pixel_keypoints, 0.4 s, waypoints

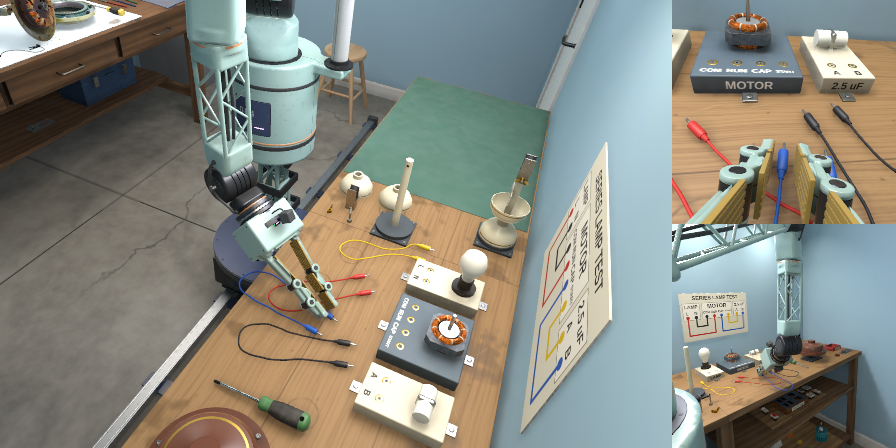R -31 176 1028, 58 81 7, -60 48 -64, 24. Base. Camera 840, 10 -75 -66

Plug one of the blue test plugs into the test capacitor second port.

R454553501488614494482622509 B500500500
